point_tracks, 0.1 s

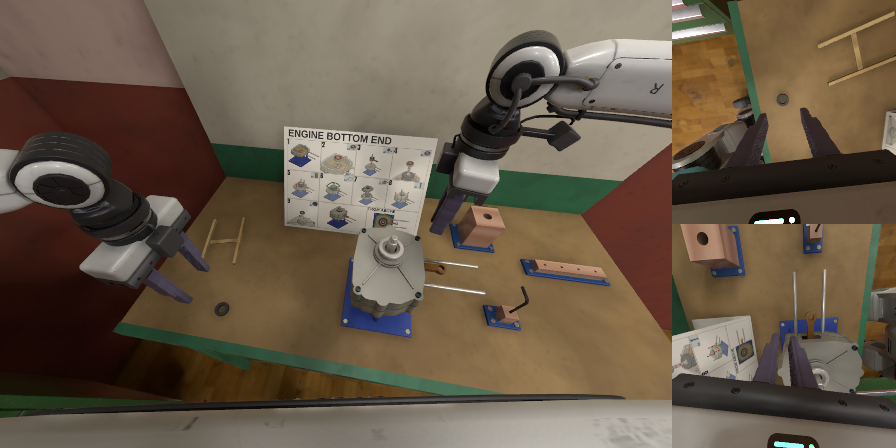R 202 -2 443, 0 63 77, -36 72 -59, 16. L -275 110 430, 0 64 77, 15 -76 63, 54. Base. Camera 550, 0 -63 -77
0: (464.3, 173.1, 0.350)
1: (438.1, 215.7, 0.453)
2: (436.4, 228.9, 0.432)
10: (152.3, 245.4, 0.337)
11: (201.7, 263.5, 0.453)
12: (180.4, 299.1, 0.407)
base: (0.000, 0.000, 0.000)

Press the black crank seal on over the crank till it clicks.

0: (492.5, 163.6, 0.356)
1: (460.3, 207.9, 0.459)
2: (459.7, 220.5, 0.437)
10: (171.1, 264.0, 0.374)
11: (212.4, 276.2, 0.490)
12: (194.0, 310.1, 0.444)
